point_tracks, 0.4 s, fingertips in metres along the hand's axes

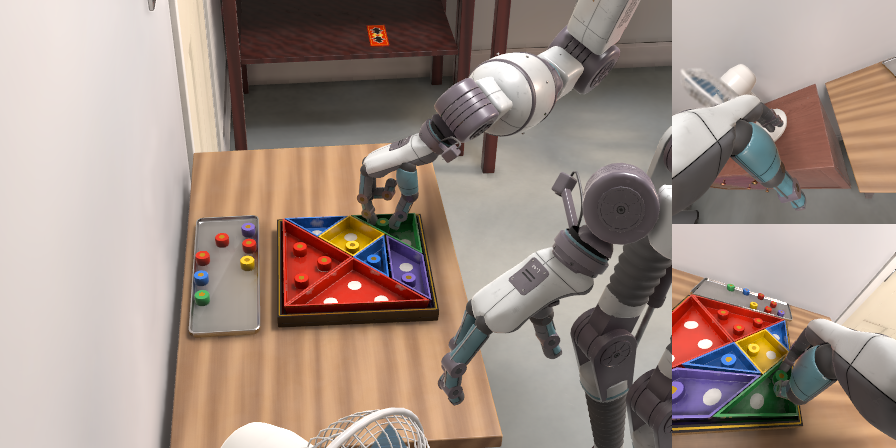R 85 -12 1810, -8 87 49, -95 -21 22, 8, tips 21 38 153, 24 77 155, 8 55 83. L 202 171 1231, 1 79 61, 91 -26 31, 119, tips 21 13 152, 30 -130 154, 6 -130 154. Base. Camera 1132, -1 -79 -61
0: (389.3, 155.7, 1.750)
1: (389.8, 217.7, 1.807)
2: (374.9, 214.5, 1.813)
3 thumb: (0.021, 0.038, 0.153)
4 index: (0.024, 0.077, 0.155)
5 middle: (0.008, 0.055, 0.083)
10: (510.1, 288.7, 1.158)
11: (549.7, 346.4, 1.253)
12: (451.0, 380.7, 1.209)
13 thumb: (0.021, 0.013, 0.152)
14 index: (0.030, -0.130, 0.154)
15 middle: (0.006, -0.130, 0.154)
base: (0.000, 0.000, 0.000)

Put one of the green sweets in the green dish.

0: (389.3, 157.6, 1.753)
1: (387.7, 219.0, 1.810)
2: (376.9, 216.7, 1.814)
3 thumb: (0.022, 0.042, 0.152)
4 index: (0.024, 0.073, 0.154)
5 middle: (0.008, 0.054, 0.083)
10: (510.2, 288.3, 1.158)
11: (549.8, 346.0, 1.253)
12: (451.1, 380.3, 1.209)
